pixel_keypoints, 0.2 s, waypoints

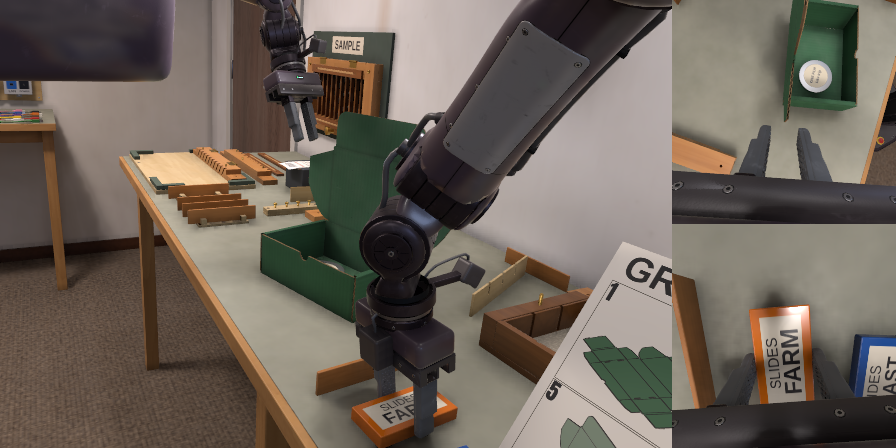R 76 204 606, 7 92 38, 53 29 -80, 55. L -60 -175 1062, 24 97 -6, -72 14 -68, 27. Base. Camera 394, 7 -95 -31

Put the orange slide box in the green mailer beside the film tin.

R566607489550723487590775492 L454278499460366500477365500 B500500500
